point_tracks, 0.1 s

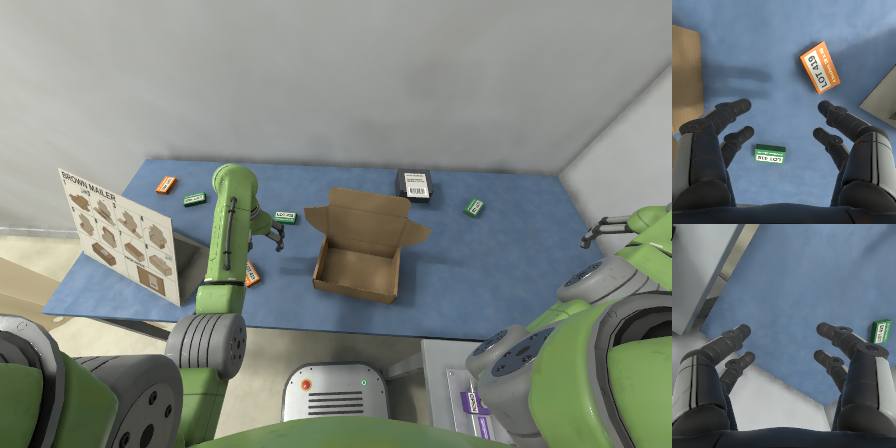R 640 68 592, 0 55 84, -63 -65 43, 73, tips 18 -45 147, 18 44 146, -18 45 147, -18 -45 146. L -213 56 743, 0 56 83, -100 2 -2, 74, tips 18 45 147, 18 -45 146, -18 -45 146, -18 45 146. Base. Head -2 56. Camera 768, 0 -56 -83
0: (665.9, 224.2, 0.492)
1: (632.5, 266.8, 0.572)
2: (588.9, 238.8, 0.612)
3: (0.018, -0.045, 0.147)
4: (0.018, 0.044, 0.146)
5: (-0.018, 0.045, 0.147)
6: (-0.018, -0.045, 0.146)
10: (251.1, 218.6, 0.644)
11: (246.0, 242.6, 0.742)
12: (278.3, 241.8, 0.744)
13: (0.018, 0.045, 0.147)
14: (0.018, -0.045, 0.146)
15: (-0.018, -0.045, 0.146)
16: (-0.018, 0.045, 0.146)
base: (0.000, 0.000, 0.000)
head: (-0.033, 0.978)

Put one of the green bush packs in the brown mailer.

0: (666.9, 224.8, 0.491)
1: (633.2, 267.4, 0.571)
2: (589.5, 239.2, 0.611)
3: (0.018, -0.044, 0.147)
4: (0.018, 0.045, 0.146)
10: (251.0, 218.9, 0.642)
11: (245.9, 242.8, 0.741)
12: (278.4, 242.1, 0.743)
14: (0.018, -0.045, 0.147)
15: (-0.018, -0.045, 0.147)
16: (-0.018, 0.045, 0.147)
base: (0.009, 0.002, 0.007)
